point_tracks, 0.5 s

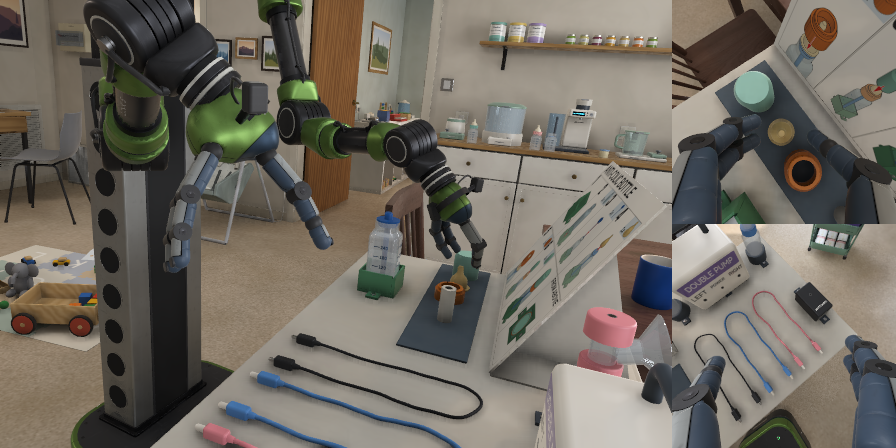R -77 18 461, 21 97 -15, -83 9 -55, 126, tips 0 -75 146, 12 74 147, -12 74 147. L 241 58 927, 33 83 45, 45 28 -85, 50, tips 0 34 145, 12 -33 147, -12 -33 146. Camera 369, 7 -96 -28
0: (231.4, 123.7, 0.479)
1: (319.1, 234.2, 0.501)
2: (175.3, 251.7, 0.421)
3: (0.000, -0.075, 0.146)
4: (0.012, 0.074, 0.147)
5: (-0.012, 0.074, 0.147)
10: (447.4, 200.0, 0.872)
11: (474.6, 259.8, 0.897)
12: (449.9, 247.4, 0.956)
13: (0.000, 0.034, 0.145)
14: (0.012, -0.033, 0.147)
15: (-0.012, -0.033, 0.146)

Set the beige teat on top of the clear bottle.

0: (231.0, 123.3, 0.480)
1: (318.7, 233.8, 0.501)
2: (175.0, 251.3, 0.421)
10: (445.2, 210.2, 0.878)
11: (472.6, 269.3, 0.903)
12: (448.1, 256.4, 0.962)
13: (0.000, 0.035, 0.145)
15: (-0.012, -0.034, 0.146)
